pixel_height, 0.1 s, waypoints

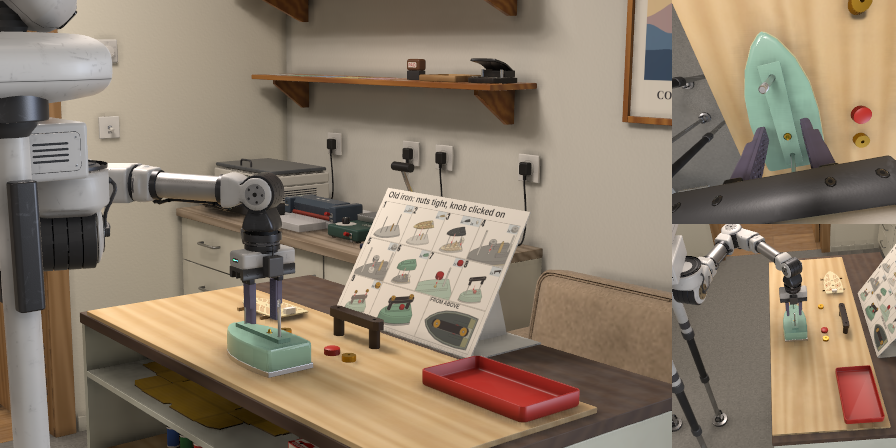R -133 483 1824, 0 100 -1, 81 1 59, 40. Base. Camera 580, 0 17 99, 100 0 0

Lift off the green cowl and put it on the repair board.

R262325076500500499500 B500500500
